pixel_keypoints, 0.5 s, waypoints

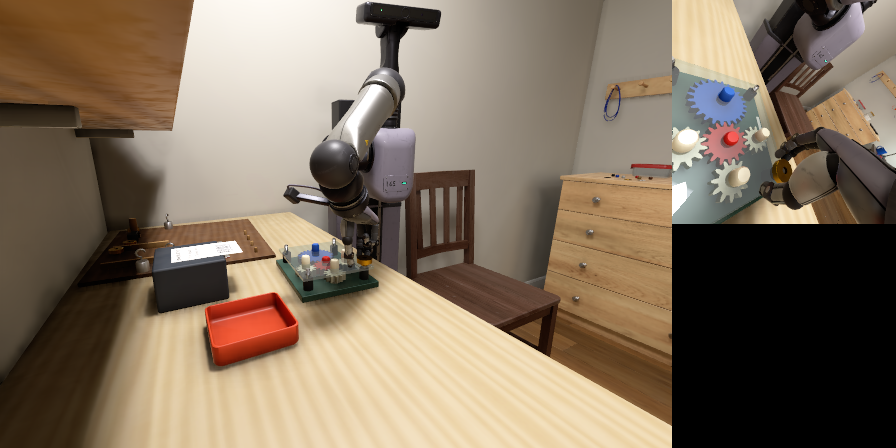R 39 61 579, 0 97 25, 54 -22 81, 34, tips 13 17 105, 20 61 105, 7 67 106, -8 34 55. Base. Camera 1043, 0 -97 -25

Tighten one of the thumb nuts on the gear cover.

R529454505521555508533543500t500500500i499499501m499494499r500500499 B500500500
